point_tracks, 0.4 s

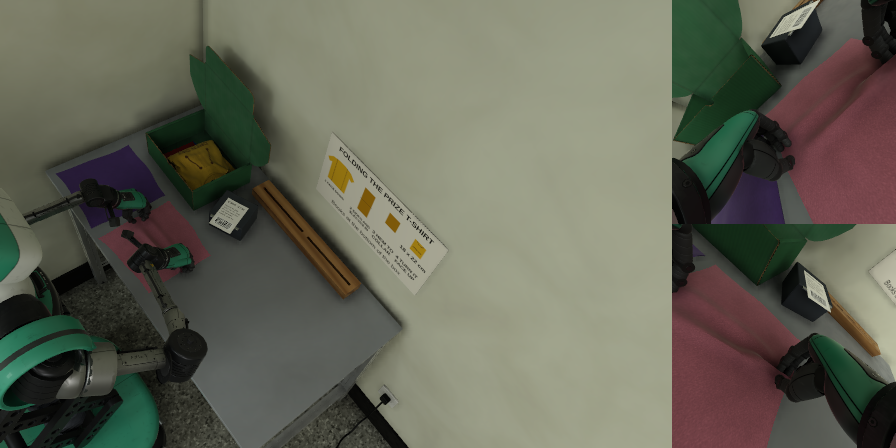R -491 128 1648, -18 53 83, 69 -54 49, 3, tips 16 41 123, 21 57 124, 4 60 124, -13 56 122, -28 58 109. L -630 -17 1708, -19 52 83, -81 40 -43, 13, tips 15 -33 124, 21 -62 126, 4 -61 125, -12 -61 122, -28 -63 110. Base. Camera 1534, 19 -53 -82
0: (172.6, 245.4, 1.548)
1: (172.1, 266.8, 1.642)
2: (178.4, 262.4, 1.654)
3: (0.016, 0.041, 0.123)
4: (0.021, 0.057, 0.124)
5: (0.004, 0.060, 0.124)
6: (-0.013, 0.056, 0.122)
7: (-0.028, 0.058, 0.109)
10: (132.5, 196.7, 1.608)
11: (132.1, 219.8, 1.701)
12: (142.2, 215.7, 1.715)
13: (0.015, -0.033, 0.124)
14: (0.021, -0.062, 0.126)
15: (0.004, -0.061, 0.125)
16: (-0.012, -0.061, 0.122)
17: (-0.028, -0.063, 0.110)
base: (0.000, 0.000, 0.000)

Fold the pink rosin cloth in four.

0: (173.4, 242.7, 1.538)
1: (173.4, 264.1, 1.633)
2: (178.8, 260.3, 1.643)
3: (0.019, 0.067, 0.109)
4: (0.020, 0.041, 0.118)
5: (0.004, 0.052, 0.121)
6: (-0.013, 0.055, 0.122)
7: (-0.028, 0.057, 0.109)
10: (132.8, 193.5, 1.598)
11: (134.2, 216.1, 1.693)
12: (140.4, 213.6, 1.702)
13: (0.015, -0.040, 0.125)
14: (0.021, -0.053, 0.126)
15: (0.004, -0.052, 0.125)
16: (-0.012, -0.052, 0.122)
17: (-0.028, -0.052, 0.110)
